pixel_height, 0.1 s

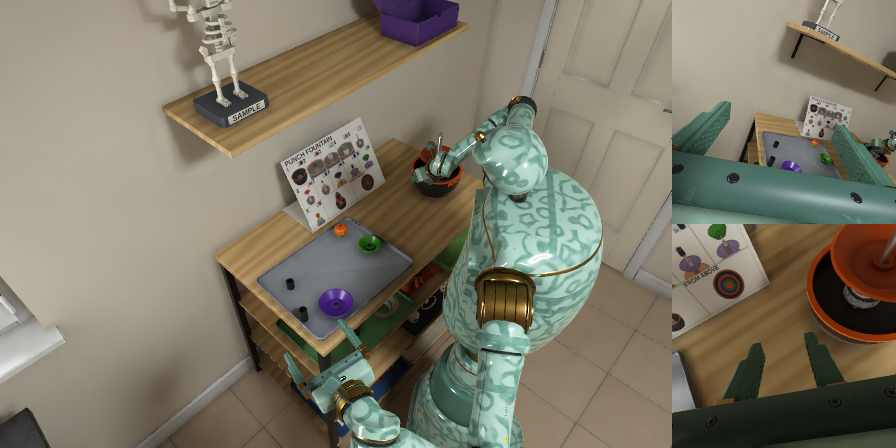R 265 1109 1380, -25 74 62, 91 -3 41, 44. L -73 790 486, -49 7 87, 86 -16 49, 110. Base. Camera 1289, -3 70 72, 100 4 0

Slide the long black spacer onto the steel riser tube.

R410185174498486498500 L316342498 B500500500
